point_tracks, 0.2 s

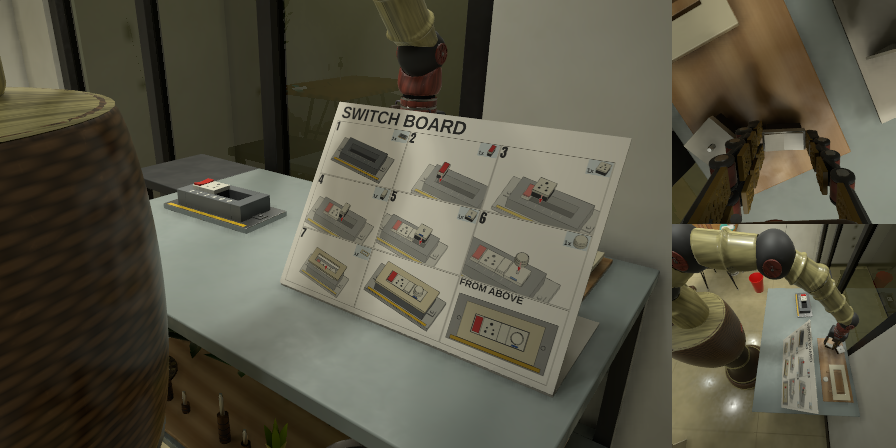R 145 -33 1004, 0 93 37, -90 16 -41, 45. Base. Camera 399, 0 -93 -37
0: (415.3, 143.1, 0.960)
1: (425.9, 203.2, 1.017)
2: (397.2, 208.3, 0.991)
base: (0.000, 0.000, 0.000)

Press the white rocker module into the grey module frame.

0: (415.0, 141.0, 0.959)
1: (423.5, 201.7, 1.014)
2: (399.2, 205.9, 0.992)
